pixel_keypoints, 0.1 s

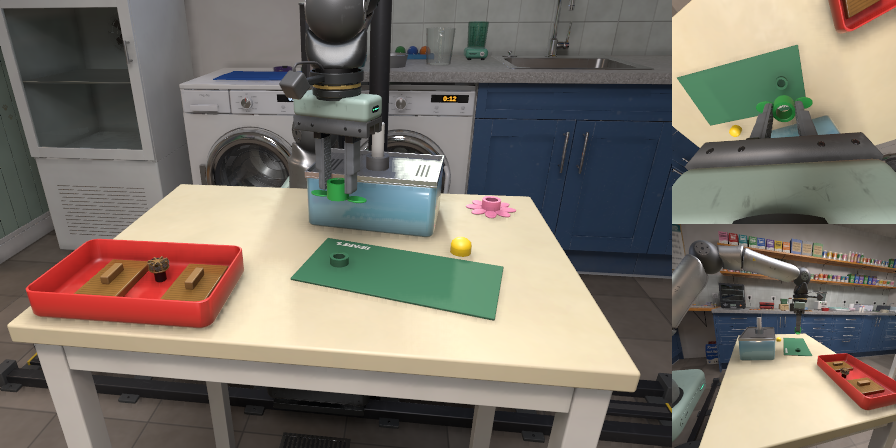R 3 -60 691, 1 91 41, -87 -19 46, 31. Camera 360, -1 -91 -41

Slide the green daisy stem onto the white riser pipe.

R512271545519398555507396532
